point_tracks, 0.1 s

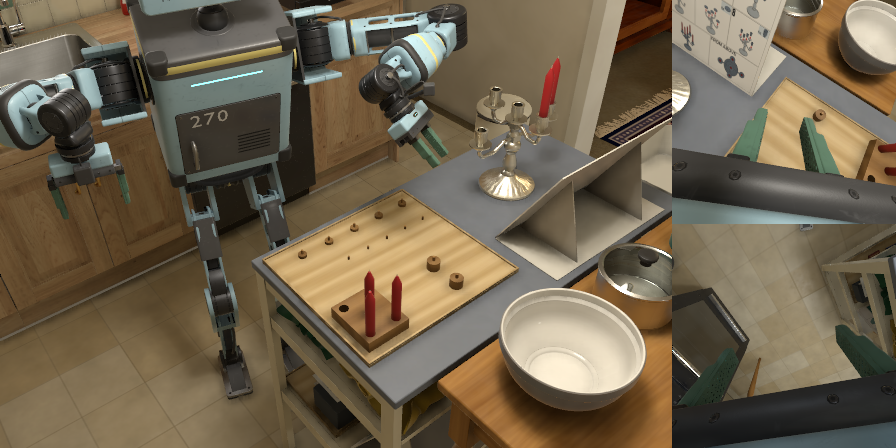R -483 -40 1329, 4 78 63, 93 -26 26, 110. L 229 -152 1485, 64 75 15, -50 56 -66, 38. Base. Camera 1077, -4 -78 -63
0: (77.7, 153.0, 1.254)
1: (61.1, 211.6, 1.312)
2: (127.4, 195.2, 1.347)
10: (403.3, 114.1, 1.467)
11: (431.8, 161.9, 1.466)
12: (441.9, 149.2, 1.504)
base: (0.000, 0.000, 0.000)

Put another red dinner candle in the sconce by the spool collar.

0: (77.6, 153.1, 1.254)
1: (61.2, 211.7, 1.313)
2: (127.4, 195.2, 1.347)
10: (388.3, 128.8, 1.448)
11: (416.3, 177.7, 1.447)
12: (427.4, 164.6, 1.485)
